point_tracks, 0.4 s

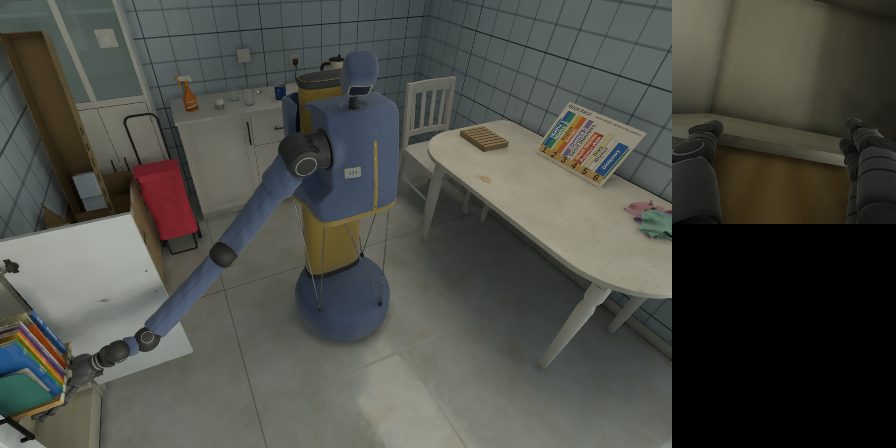R -1000 565 1221, -89 44 -13, 43 68 -60, 152, tips 0 -92 176, 15 90 178, -15 89 179. Base. Camera 1754, 1 -77 -64
0: (77.3, 370.6, 1.237)
1: (44.4, 364.9, 1.273)
2: (41.1, 413.1, 1.169)
3: (0.000, -0.092, 0.176)
4: (0.015, 0.090, 0.178)
5: (-0.015, 0.089, 0.179)
base: (0.000, 0.000, 0.000)

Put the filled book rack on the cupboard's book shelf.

0: (66.6, 370.9, 1.220)
1: (38.7, 367.8, 1.272)
2: (36.5, 415.4, 1.169)
5: (-0.015, 0.091, 0.178)
